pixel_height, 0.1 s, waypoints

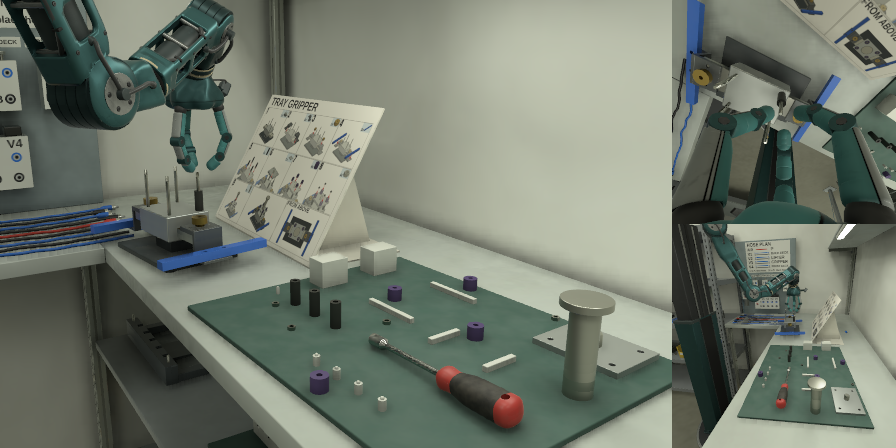R -241 188 1134, 0 100 1, 58 0 -81, 28, tips 0 -22 153, 19 11 153, -19 11 153. Base. Camera 361, 0 26 97, 100 0 0

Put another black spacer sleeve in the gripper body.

R229164185499500500501t500500500i500500500m500500500
